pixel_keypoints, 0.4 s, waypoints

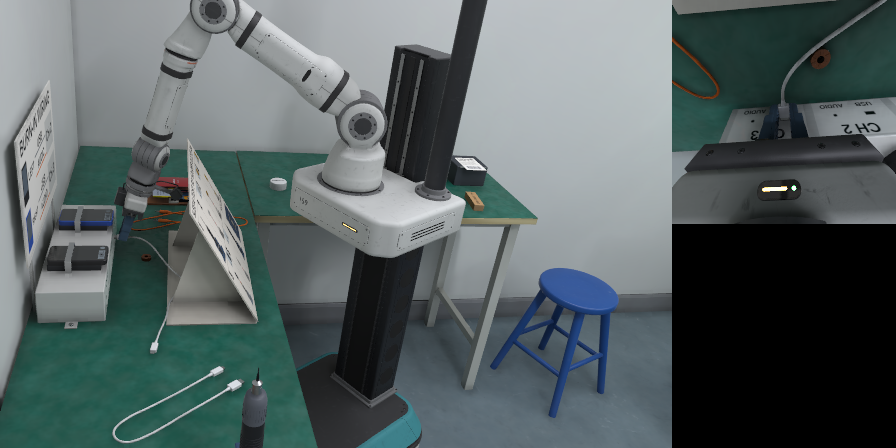R -523 23 1568, -40 85 35, 24 47 -85, 15. Base. Camera 828, 13 -89 -44

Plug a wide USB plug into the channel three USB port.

R298450499284510495283516503 B500500500
